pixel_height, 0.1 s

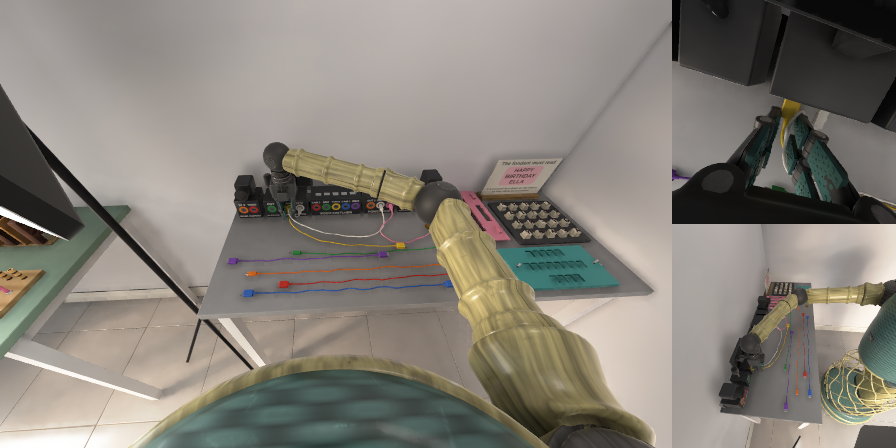R -180 582 648, 0 100 1, 100 0 7, 19. Base. Camera 645, 0 71 71, 100 0 0

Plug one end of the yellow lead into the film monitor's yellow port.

R288211062502500500491 B500500500
